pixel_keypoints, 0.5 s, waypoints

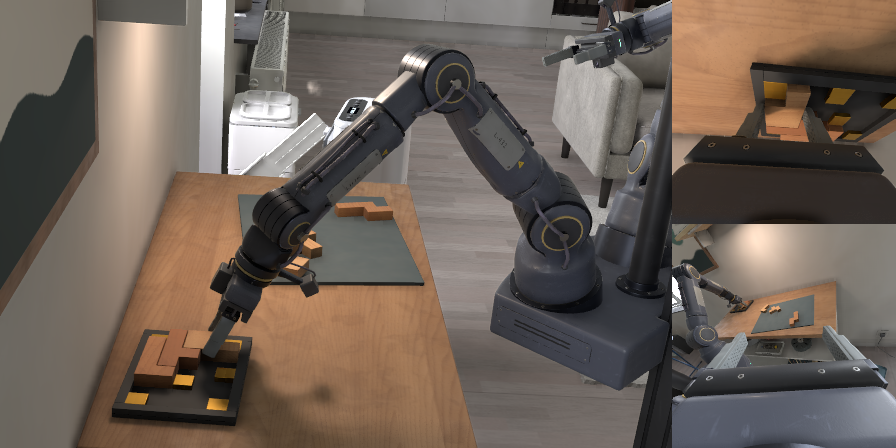R 487 -352 2146, -89 35 -29, -35 -11 93, 110. L -184 172 1521, -48 81 34, -2 38 -92, 56. Base. Camera 1597, 7 -92 -38

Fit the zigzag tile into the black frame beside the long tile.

R770229500 L414565498375678497382639500 B500500500
